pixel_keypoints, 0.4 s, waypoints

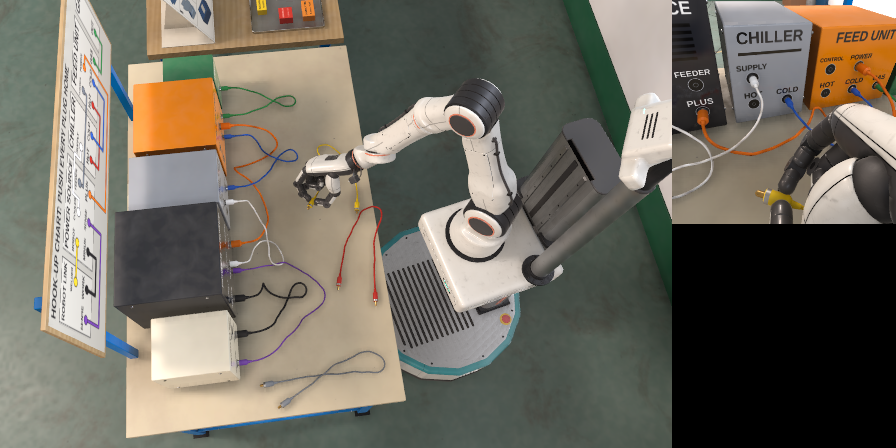R -72 -66 1734, -26 74 62, -88 -44 17, 0, tips 25 51 155, 27 80 157, 9 64 89, -14 61 79, -31 59 72. Base. Camera 1683, 3 -38 -93

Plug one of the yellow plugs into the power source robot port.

R470440467459486471457483470t502519490i502481489m500499500r500500500l501500500 B500500500
